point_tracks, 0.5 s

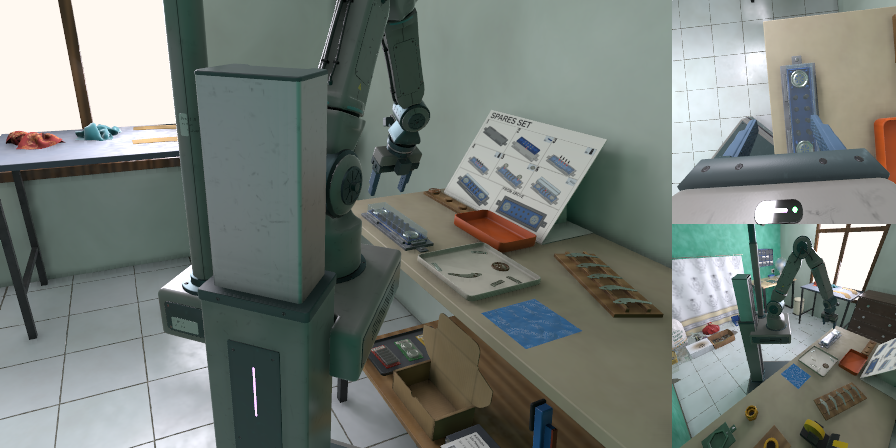R 131 -92 1227, -17 71 68, 92 -14 38, 75. Base. Camera 533, 2 -92 -40
0: (398.2, 149.0, 1.146)
1: (369.6, 189.3, 1.209)
2: (402.0, 185.1, 1.245)
base: (0.000, 0.000, 0.000)

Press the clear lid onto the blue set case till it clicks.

0: (396.8, 146.5, 1.141)
1: (368.0, 187.1, 1.204)
2: (400.6, 183.1, 1.240)
